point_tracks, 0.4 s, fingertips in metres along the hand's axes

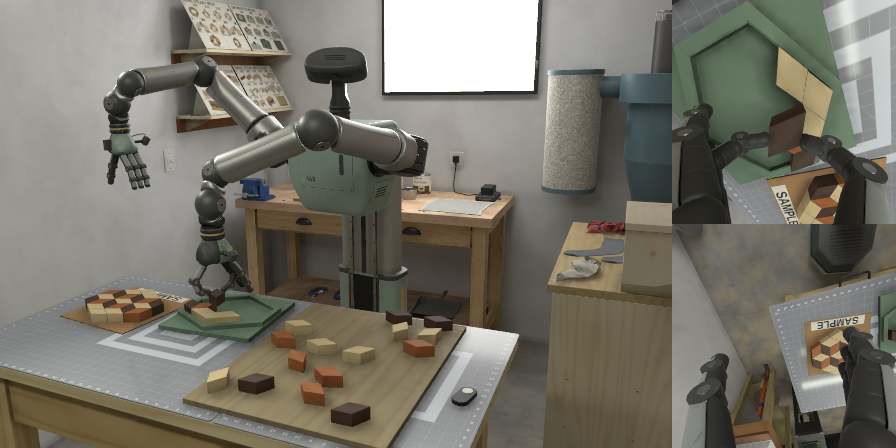R -642 -130 1868, 3 97 23, 81 12 -57, 126, tips 0 -75 145, 23 74 147, 0 74 147, -23 74 147. L -305 178 1567, 2 97 23, -77 16 -62, 29, tips 0 25 129, 23 -84 142, 0 -21 131, -23 -88 140. Base. Camera 1570, -2 -97 -23
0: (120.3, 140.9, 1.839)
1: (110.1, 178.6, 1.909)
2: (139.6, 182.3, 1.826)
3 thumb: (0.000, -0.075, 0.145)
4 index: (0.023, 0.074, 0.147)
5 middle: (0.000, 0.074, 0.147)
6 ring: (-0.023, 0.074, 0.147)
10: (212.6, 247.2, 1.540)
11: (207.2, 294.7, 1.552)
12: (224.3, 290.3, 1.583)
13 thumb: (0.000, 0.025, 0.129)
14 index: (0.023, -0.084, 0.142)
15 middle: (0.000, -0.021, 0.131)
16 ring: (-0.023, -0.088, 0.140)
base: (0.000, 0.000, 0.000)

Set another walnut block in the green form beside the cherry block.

0: (120.5, 140.8, 1.839)
1: (110.2, 178.5, 1.909)
2: (139.7, 182.2, 1.826)
10: (211.4, 247.8, 1.543)
11: (208.2, 294.4, 1.560)
12: (220.4, 291.4, 1.581)
13 thumb: (0.000, 0.022, 0.128)
15 middle: (0.000, -0.016, 0.129)
16 ring: (-0.023, -0.093, 0.138)
